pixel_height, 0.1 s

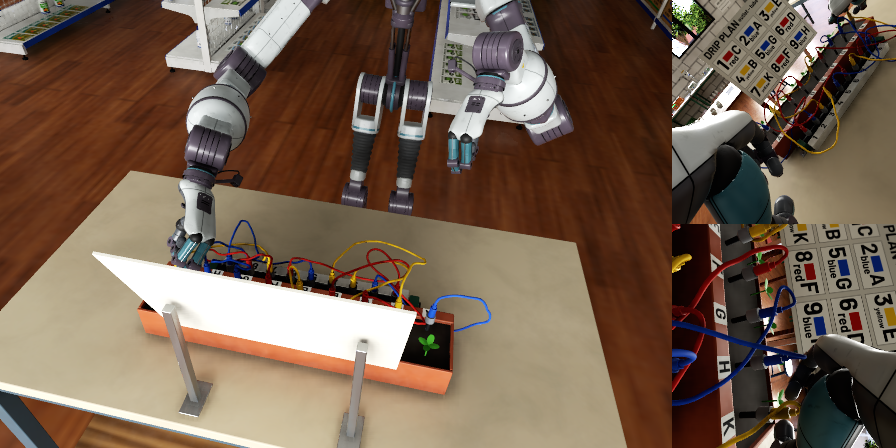R -305 726 680, -56 75 -35, 43 -9 -90, 14, tips 24 34 133, 26 83 135, 9 54 92. L 313 604 888, 15 98 -9, 52 0 85, 14, tips 24 -34 133, 26 -83 135, 9 -54 93. Base. Camera 861, 3 66 75, 100 -4 0

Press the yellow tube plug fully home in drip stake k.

R173263134500500500501t500500500m500500500 L463166257500500500501t500500500i500500500m500500500 B500500500
